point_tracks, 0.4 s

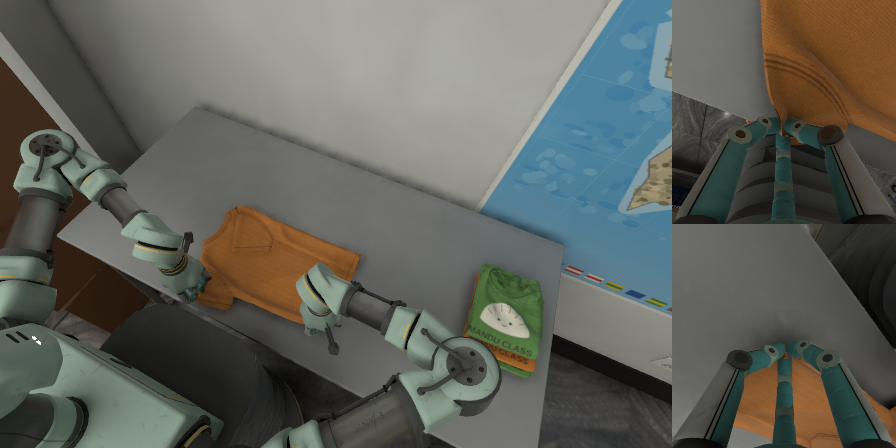R -35 246 853, -3 53 85, -98 -19 9, 2, tips 0 -7 147, 8 5 148, -8 6 146. L -358 169 882, -3 54 84, 86 -41 29, 3, tips 0 8 147, 8 -5 147, -8 -6 147. Base. Camera 888, 3 -53 -85
0: (320.3, 306.8, 0.752)
1: (325.1, 323.6, 0.853)
2: (316.4, 321.6, 0.854)
3: (0.000, -0.007, 0.147)
4: (0.008, 0.005, 0.148)
5: (-0.008, 0.006, 0.146)
10: (178.3, 269.0, 0.781)
11: (199.2, 287.0, 0.885)
12: (190.5, 291.1, 0.879)
13: (0.000, 0.008, 0.147)
14: (0.008, -0.005, 0.147)
15: (-0.008, -0.006, 0.147)
base: (0.000, 0.000, 0.000)

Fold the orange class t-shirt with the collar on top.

0: (320.6, 304.8, 0.749)
1: (330.2, 323.5, 0.847)
2: (311.8, 319.4, 0.852)
3: (0.000, 0.017, 0.131)
4: (-0.022, -0.013, 0.123)
5: (0.019, -0.010, 0.124)
10: (176.8, 265.2, 0.770)
11: (202.9, 281.7, 0.878)
12: (184.4, 290.4, 0.864)
13: (0.000, -0.016, 0.131)
14: (-0.022, 0.012, 0.123)
15: (0.021, 0.012, 0.123)
